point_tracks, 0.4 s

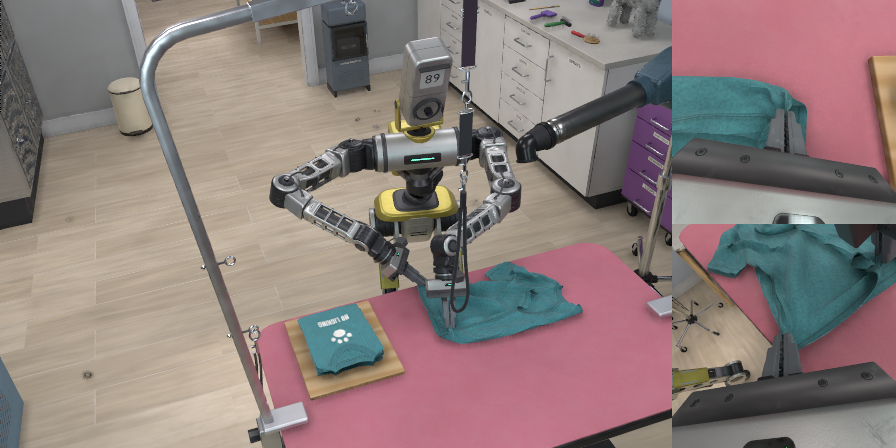R 249 166 1952, 79 60 16, -27 57 -78, 2. L 305 266 1787, 7 100 1, -100 7 4, 3. Base. Camera 2189, -8 -82 -57
0: (388.2, 255.7, 1.933)
1: (420.7, 277.4, 1.961)
2: (419.4, 282.2, 1.944)
10: (446.0, 277.8, 1.786)
11: (444.6, 322.7, 1.787)
12: (453.2, 322.2, 1.786)
base: (0.000, 0.000, 0.000)

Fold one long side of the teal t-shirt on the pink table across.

0: (388.2, 255.7, 1.933)
1: (420.6, 277.5, 1.961)
2: (419.3, 282.1, 1.944)
10: (443.7, 279.2, 1.790)
11: (443.0, 324.0, 1.791)
12: (450.5, 323.5, 1.791)
